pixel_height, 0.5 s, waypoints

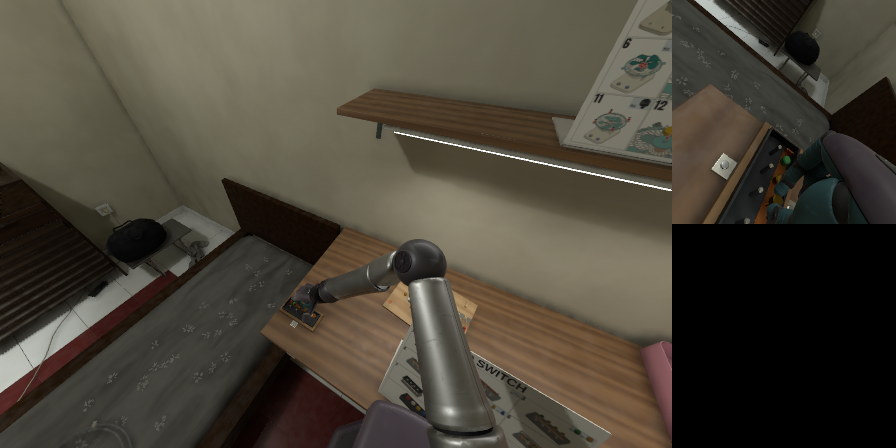R -120 852 417, 0 100 0, -86 0 51, 1, tips 15 34 124, 16 58 126, 7 44 69, -10 41 61, -21 40 56. Base. Camera 895, 0 69 73, 100 0 0

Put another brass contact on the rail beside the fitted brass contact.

R305308033500499500499t500504499i500496499m500500500r500499501l500500501 B500500500
